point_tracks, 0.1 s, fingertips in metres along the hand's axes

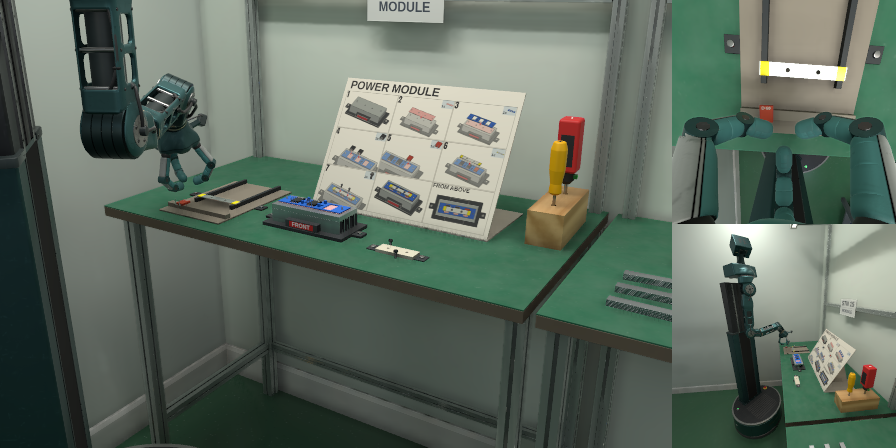R -328 -85 1528, 11 86 50, 51 38 -77, 27, tips 0 -22 136, 19 11 136, -19 11 136. Base. Camera 1303, -1 -94 -34
0: (174.3, 134.6, 1.468)
1: (182.9, 181.0, 1.546)
2: (190.4, 188.3, 1.510)
3 thumb: (0.000, -0.022, 0.136)
4 index: (0.019, 0.011, 0.136)
5 middle: (-0.019, 0.011, 0.136)
base: (0.000, 0.000, 0.000)

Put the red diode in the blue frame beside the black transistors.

0: (166.4, 142.8, 1.485)
1: (174.1, 189.1, 1.561)
2: (181.1, 196.3, 1.525)
